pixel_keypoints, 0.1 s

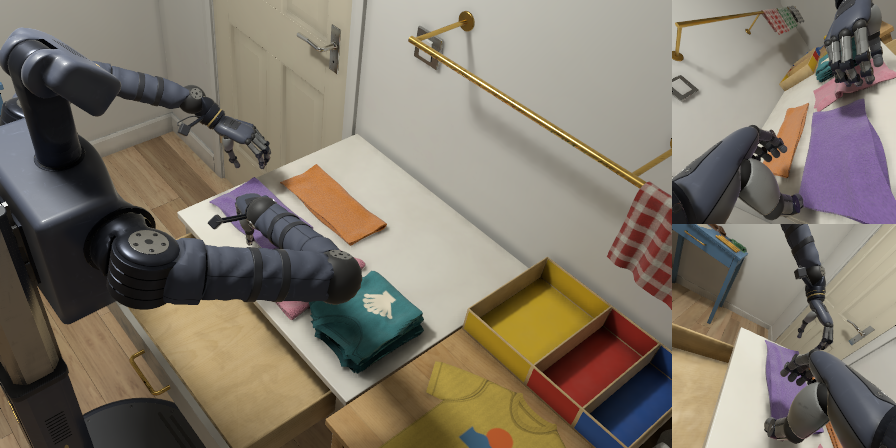R -216 8 1712, -11 57 81, -28 -80 53, 62, tips 15 8 124, 21 85 125, 4 86 125, -13 86 121, -28 89 109. L -230 -160 1885, 24 75 61, -92 -2 39, 62, tips 15 -8 124, 21 -85 125, 4 -85 125, -13 -86 122, -28 -88 109. Base. Camera 2095, 6 -72 -69

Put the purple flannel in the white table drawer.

R411446514416513512405476512t500500500i500500500m500500500r500500500l500501499 L406359496404413498433418495t500500500i500500500m500500500r500500500 B500500500
